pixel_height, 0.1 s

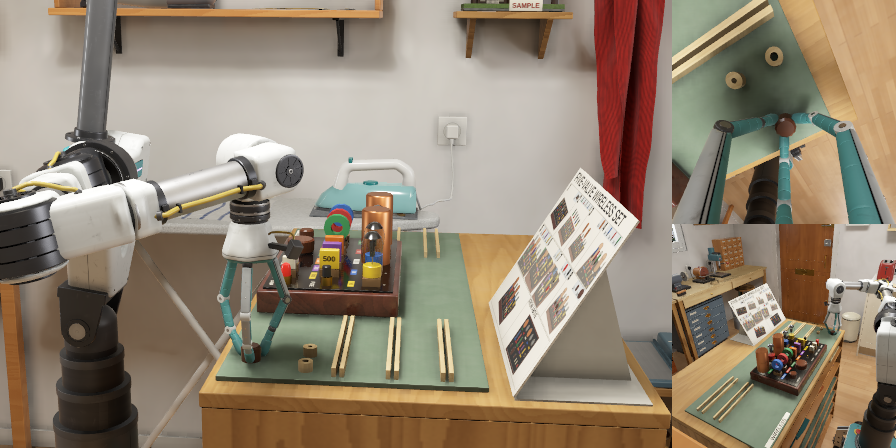R -124 500 1278, 0 100 0, -89 0 -45, 23, tips 0 -15 203, 16 10 203, -16 10 203. Base. Camera 527, 0 23 97, 100 -1 0

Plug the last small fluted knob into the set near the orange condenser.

R251329057500498500485t500519494i477486492m522487493 B500500500
